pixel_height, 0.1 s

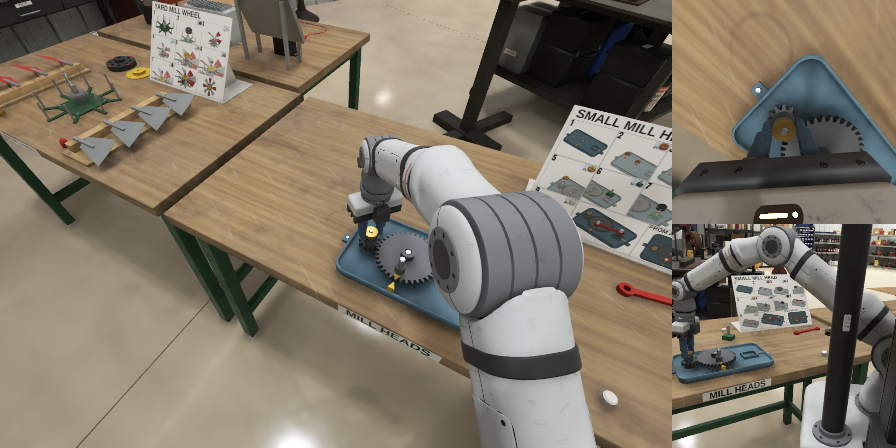R 83 601 503, -1 100 0, 94 0 35, 33. Base. Head 65 49. Camera 669, 0 75 66, 100 0 0

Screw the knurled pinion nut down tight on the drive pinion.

R370230069500499500515 B500500500
